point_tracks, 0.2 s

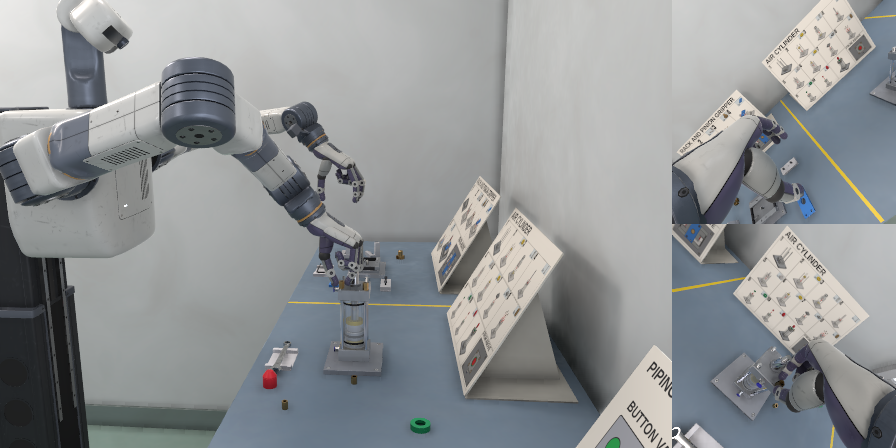R 10 106 1173, 0 98 21, 99 -3 10, 2, tips 15 35 124, 16 60 125, 6 44 74, -10 40 66, -22 39 59. L 8 -69 1539, 1 98 20, -97 -4 26, 72, tips 15 -4 124, 23 -90 126, 6 -90 125, -10 -40 66, -21 -39 59. Base. Camera 517, -1 -98 -20
0: (340.2, 217.0, 1.147)
1: (334.8, 278.4, 1.171)
2: (346.0, 278.0, 1.174)
3: (0.015, 0.035, 0.124)
4: (0.016, 0.060, 0.125)
5: (0.006, 0.044, 0.074)
6: (-0.010, 0.040, 0.066)
7: (-0.022, 0.039, 0.059)
10: (337.5, 147.7, 1.515)
11: (320.6, 194.9, 1.551)
12: (355.8, 196.0, 1.528)
13: (0.015, -0.004, 0.124)
14: (0.023, -0.090, 0.126)
15: (0.006, -0.090, 0.125)
16: (-0.010, -0.040, 0.066)
17: (-0.021, -0.039, 0.059)
base: (0.000, 0.000, 0.000)

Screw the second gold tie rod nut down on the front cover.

0: (340.5, 216.9, 1.148)
1: (335.5, 278.1, 1.174)
2: (345.9, 278.1, 1.173)
3: (0.015, 0.036, 0.124)
4: (0.016, 0.059, 0.125)
5: (0.007, 0.044, 0.074)
6: (-0.010, 0.040, 0.065)
7: (-0.021, 0.039, 0.059)
10: (337.5, 147.7, 1.515)
11: (320.6, 195.0, 1.551)
12: (355.8, 196.0, 1.528)
15: (0.006, -0.091, 0.125)
17: (-0.021, -0.039, 0.058)
